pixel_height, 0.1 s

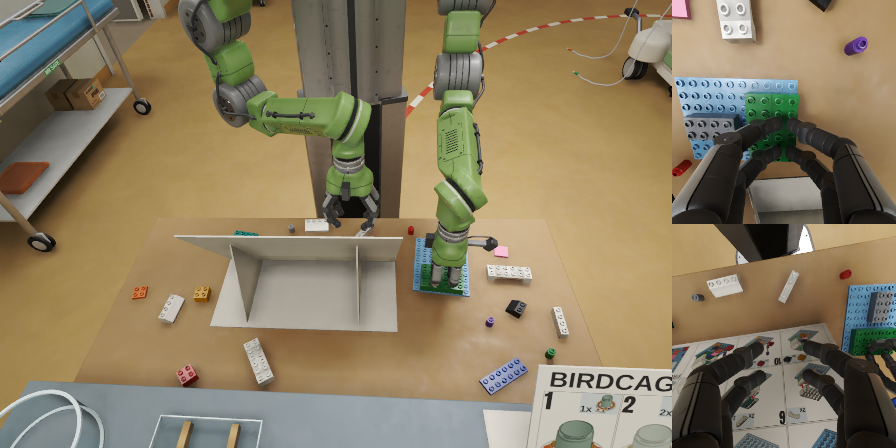R -9 642 617, 0 100 0, 98 0 -20, 43, tips 19 -30 146, 18 29 146, -18 29 146, -18 -30 146. L 188 755 530, 0 100 1, -18 1 -98, 3, tips 18 10 146, 18 -9 147, -18 -10 147, -18 10 146. Base. Camera 802, -5 73 68, 100 7 0

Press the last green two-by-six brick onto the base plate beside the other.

R351217160500500500499i500500500m500500500r500500500 L441277041500500500499t500500500i500500500r500500500 B500500500
